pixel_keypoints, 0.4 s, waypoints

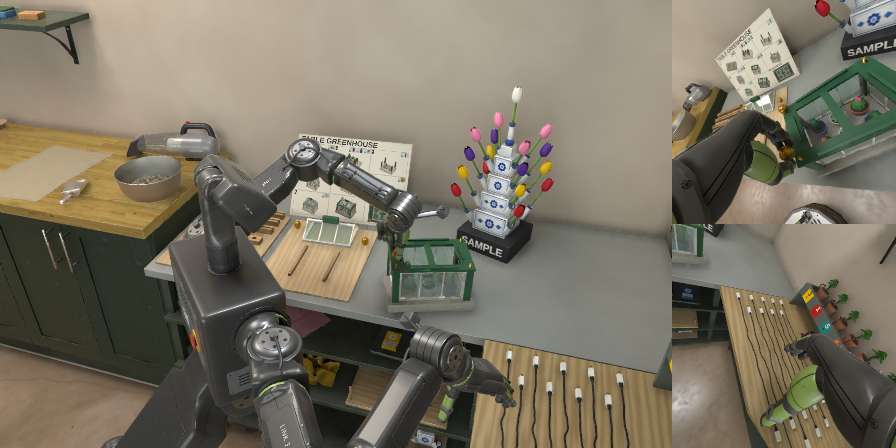R 242 327 1006, 1 85 53, 89 -24 38, 96, tips 15 -12 123, 21 106 124, 4 106 125, -13 107 122, -28 104 102. L 167 75 1511, 1 85 53, 12 52 -84, 17, tips 15 -29 124, 24 -61 125, 6 -62 125, -10 -42 56, -22 -42 51. Base. Camera 1065, -1 -85 -53

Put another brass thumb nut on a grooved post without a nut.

R640696500606785500657750500t500500500 L563484499561545503559537495t501490498i499506498m500504498r500500500l501501500
